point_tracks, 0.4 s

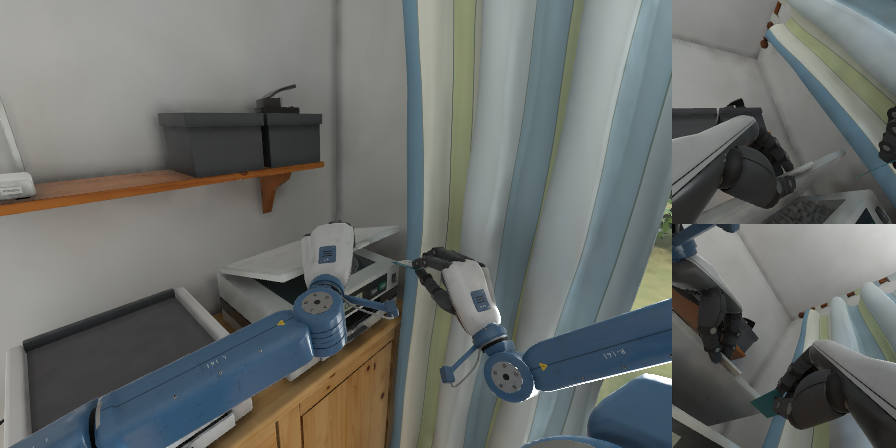R 207 108 737, -35 -18 92, -5 -98 -21, 0, tips 22 59 176, 30 76 178, 6 75 178, -17 71 173, -39 74 155. L 30 66 739, 19 15 97, 9 98 -16, 6, tips 22 -56 176, 30 -82 178, 6 -86 177, -18 -84 172, -39 -83 155. Camera 586, 0 -94 -33
0: (456.1, 285.9, 0.627)
1: (420.4, 271.3, 0.739)
2: (420.5, 263.5, 0.735)
3: (0.022, 0.059, 0.176)
4: (0.030, 0.076, 0.178)
5: (0.006, 0.075, 0.178)
6: (-0.017, 0.071, 0.173)
7: (-0.039, 0.074, 0.155)
10: (339.0, 246.9, 0.623)
11: (348.0, 255.7, 0.737)
12: (346.9, 244.9, 0.741)
13: (0.022, -0.056, 0.176)
14: (0.030, -0.082, 0.178)
15: (0.006, -0.086, 0.177)
16: (-0.018, -0.084, 0.172)
17: (-0.039, -0.083, 0.155)

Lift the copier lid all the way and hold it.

0: (456.3, 285.8, 0.626)
1: (420.6, 271.3, 0.739)
2: (420.7, 263.4, 0.734)
3: (0.023, 0.074, 0.171)
4: (0.029, 0.067, 0.174)
5: (0.006, 0.069, 0.175)
6: (-0.017, 0.072, 0.173)
10: (323.1, 200.4, 0.623)
11: (337.9, 219.5, 0.733)
12: (336.3, 211.8, 0.738)
13: (0.023, -0.078, 0.168)
14: (0.029, -0.071, 0.174)
15: (0.006, -0.084, 0.176)
16: (-0.018, -0.083, 0.172)
